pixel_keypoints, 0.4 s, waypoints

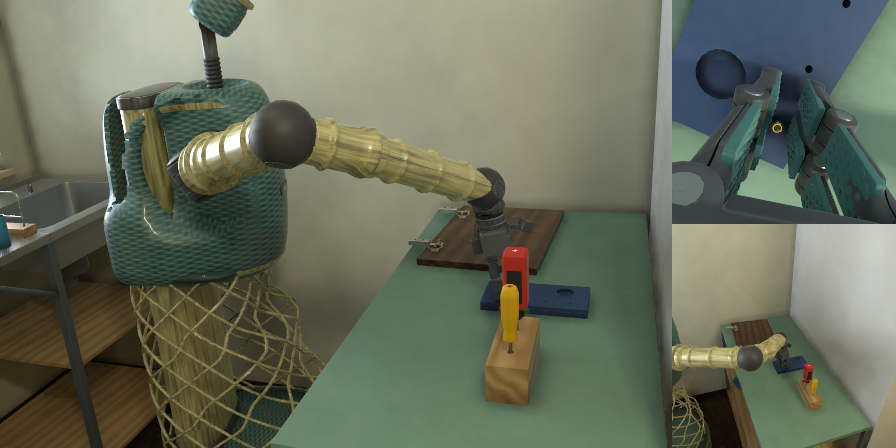R 367 138 1520, 26 92 29, -16 34 -93, 17. Base. Camera 702, -9 -94 -32

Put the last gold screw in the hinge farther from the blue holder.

R656512499666584496667592501 B500500500
